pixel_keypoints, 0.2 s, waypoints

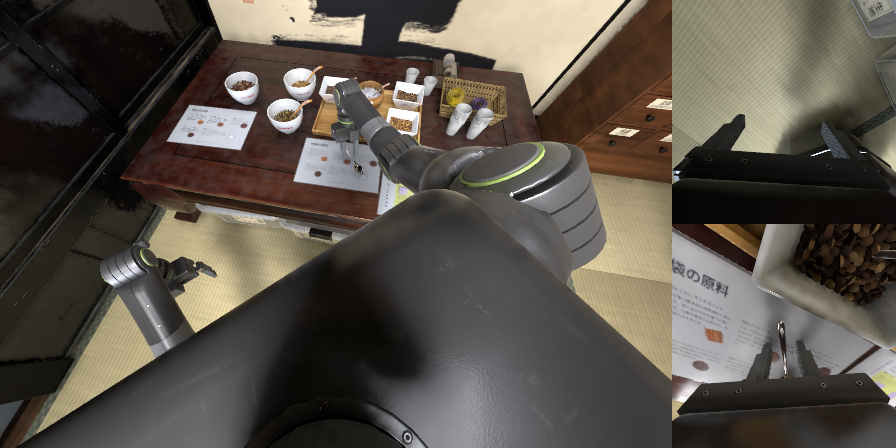R 51 -262 828, 8 59 80, 91 -37 18, 33. L -404 173 628, 0 43 90, 83 -50 24, 110. Camera 650, 0 -43 -90

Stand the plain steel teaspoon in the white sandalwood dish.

R511347500510395504515392497 L326576500378571500333610500
